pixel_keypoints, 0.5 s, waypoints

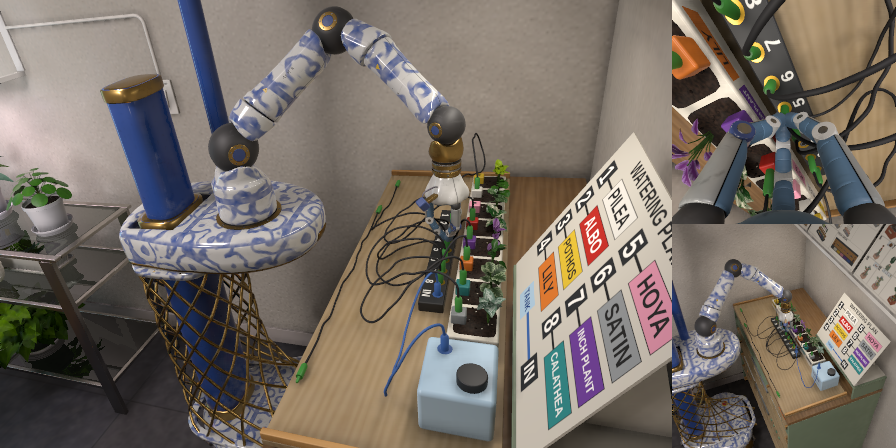R 247 23 1075, 12 87 48, -29 -43 85, 0, tips 0 -5 147, 5 5 148, -7 3 148. Base. Camera 661, -11 -86 -50

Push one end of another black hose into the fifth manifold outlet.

R609449507611525506607518506t500507497i491493494m512495494 B500500500
